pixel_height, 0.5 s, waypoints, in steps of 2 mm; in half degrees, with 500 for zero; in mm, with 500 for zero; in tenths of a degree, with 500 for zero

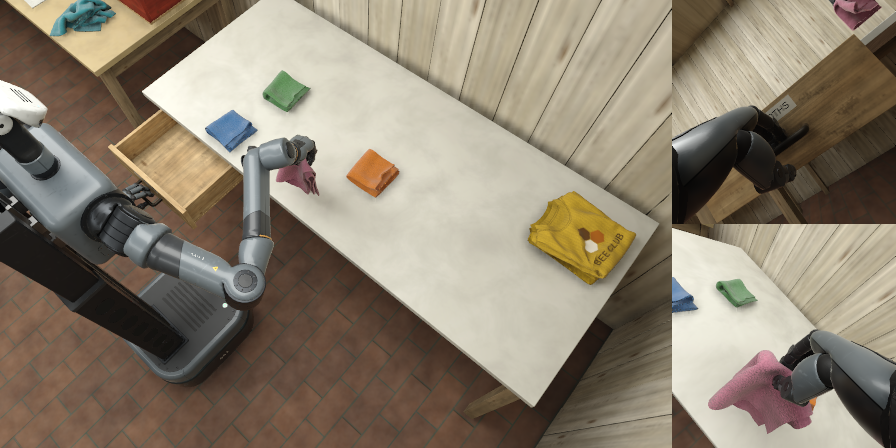R -162 1239 817, 0 100 1, 44 -1 90, 2, tips 23 43 121, 25 64 126, 6 59 125, -13 53 121. L -755 1547 871, 48 69 55, -46 72 -52, 28, tips 15 -26 122, 26 -71 125, 6 -70 125, -15 -69 121. Base. Camera 2230, -4 90 44, 100 4 0

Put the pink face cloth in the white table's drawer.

R297160496500500500498t499527486i498475490m500489494r500500500 L140200350501501500499t502503502i500501500m500501500r500498500 B500500500
